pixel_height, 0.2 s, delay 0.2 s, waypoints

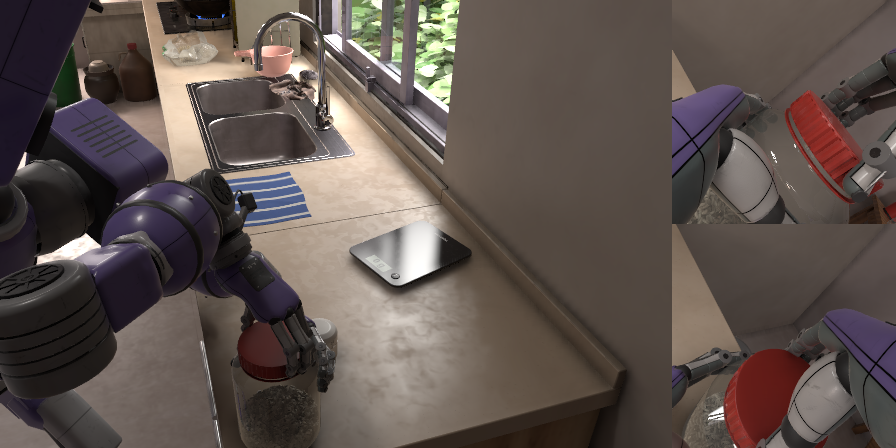R -83 576 623, 0 100 0, 80 0 -60, 96, tips 17 -11 123, 21 101 125, 4 101 125, -12 96 121. L -87 633 634, -25 10 -96, -97 0 25, 96, tips 15 12 122, 21 -116 118, 4 -116 120, -13 -115 117. Camera 742, 0 52 85, 100 0 0

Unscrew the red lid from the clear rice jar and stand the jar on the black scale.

R274342166500409500485t497524504i499487502m501490501r500496501 L275367110500500500500t500450498i500531507m501523504r501513504
